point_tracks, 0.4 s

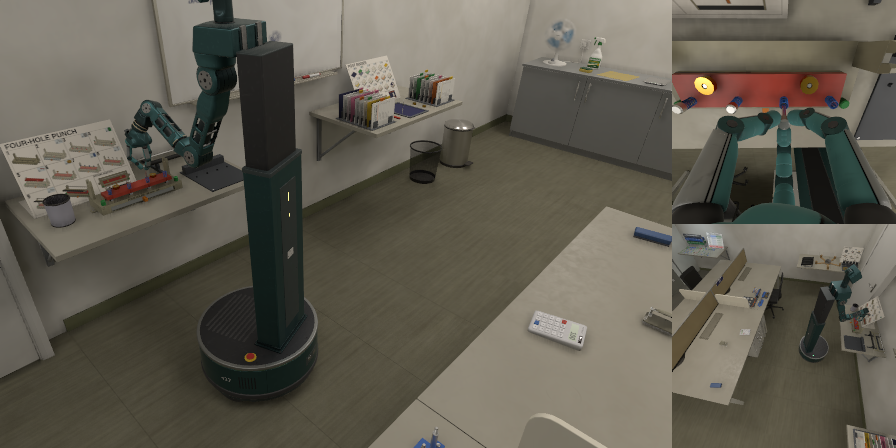R -786 -239 1946, 0 85 52, 96 -14 24, 10, tips 0 -13 151, 12 7 152, -12 7 152. Base. Camera 950, 2 -86 -52
0: (137.2, 137.0, 1.884)
1: (139.5, 165.1, 1.942)
2: (147.3, 164.3, 1.949)
3: (0.000, -0.013, 0.151)
4: (0.012, 0.007, 0.152)
5: (-0.012, 0.007, 0.152)
base: (0.000, 0.000, 0.000)

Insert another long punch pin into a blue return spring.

0: (138.0, 139.6, 1.889)
1: (141.5, 167.5, 1.949)
2: (146.7, 166.9, 1.954)
3: (0.000, -0.002, 0.145)
4: (-0.005, -0.003, 0.142)
5: (0.005, -0.003, 0.142)
